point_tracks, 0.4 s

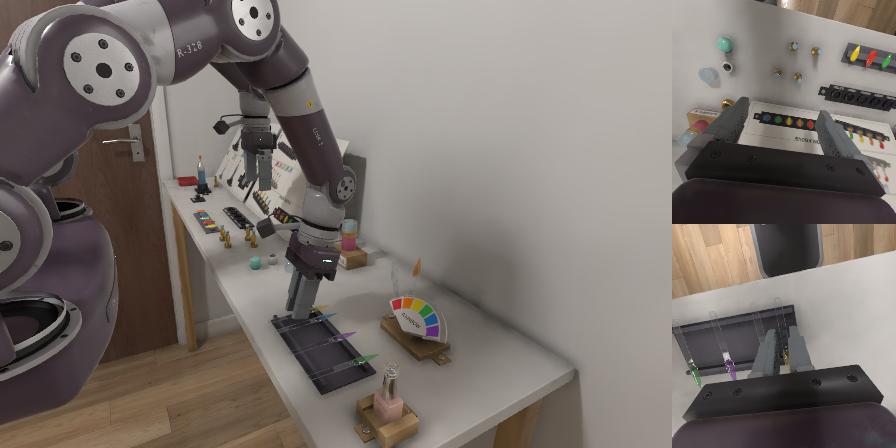R -66 145 646, -26 95 19, -50 -30 81, 18. L -194 -107 928, -4 94 33, -50 -30 81, 94. Base. Camera 1231, 4 -94 -33
0: (314.3, 241.7, 0.622)
1: (301.6, 312.2, 0.630)
2: (292.6, 301.7, 0.661)
10: (255.2, 130.3, 0.888)
11: (249.6, 175.3, 0.974)
12: (264.8, 185.0, 0.881)
base: (0.000, 0.000, 0.000)

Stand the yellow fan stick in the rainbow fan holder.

0: (314.2, 245.0, 0.624)
1: (301.7, 315.3, 0.632)
2: (292.7, 304.6, 0.662)
10: (255.0, 130.3, 0.887)
11: (249.4, 175.2, 0.973)
12: (264.7, 185.0, 0.881)
